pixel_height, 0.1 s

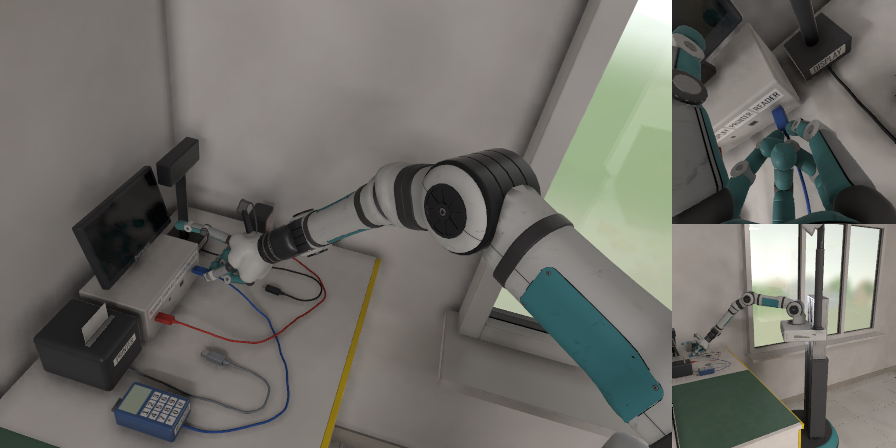R -158 711 737, -74 64 19, 62 77 -17, 85, tips 0 -114 131, 10 3 147, -9 -13 115, 13 -18 89, -11 3 147. Base. Camera 762, 8 60 79, 99 -13 0

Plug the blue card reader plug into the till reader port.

R206267053500500500502t500501500i492496497m498497494r499501504l510496496 B500500500
